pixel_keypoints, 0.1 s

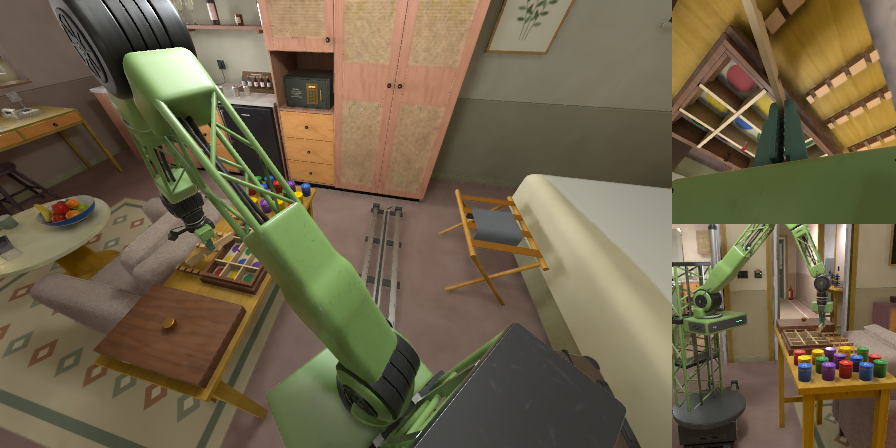R -482 98 870, -1 71 70, -78 -44 44, 5. Base. Camera 754, 0 -72 -70

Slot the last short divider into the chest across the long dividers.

R367504501381538503379534499 B500500500
